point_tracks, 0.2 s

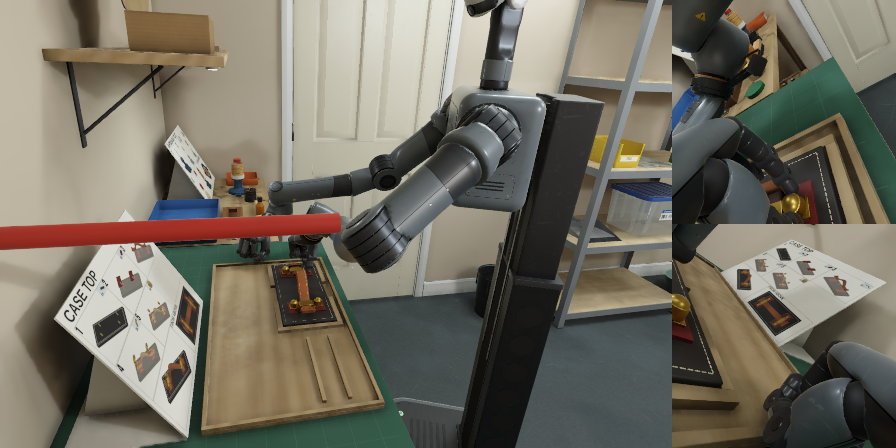R -257 123 1264, -25 97 1, -43 -10 -90, 0, tips 35 62 81, 22 20 98, 6 44 75, -13 40 67. L -89 119 1202, -7 91 41, 49 39 -78, 5, tips 15 -31 123, 25 -60 125, 6 -45 64, -14 -42 56. Base. Camera 1440, 5 -92 -38
0: (260.0, 225.3, 1.263)
1: (252.2, 263.7, 1.273)
2: (248.2, 263.6, 1.255)
3: (0.035, 0.062, 0.081)
4: (0.022, 0.020, 0.098)
5: (0.006, 0.044, 0.075)
6: (-0.013, 0.040, 0.067)
10: (305.9, 226.7, 1.152)
11: (306.1, 266.4, 1.192)
12: (302.4, 262.4, 1.212)
13: (0.015, -0.031, 0.123)
14: (0.025, -0.060, 0.125)
15: (0.006, -0.045, 0.064)
16: (-0.014, -0.042, 0.056)
base: (0.000, 0.000, 0.000)

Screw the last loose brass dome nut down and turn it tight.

0: (260.2, 226.6, 1.262)
1: (252.7, 265.1, 1.273)
2: (248.2, 265.0, 1.253)
3: (0.028, 0.044, 0.089)
4: (0.027, 0.080, 0.122)
6: (-0.013, 0.040, 0.068)
10: (305.5, 227.0, 1.152)
11: (306.0, 266.9, 1.191)
12: (301.9, 262.4, 1.212)
13: (0.015, -0.029, 0.123)
14: (0.025, -0.063, 0.125)
16: (-0.013, -0.043, 0.056)
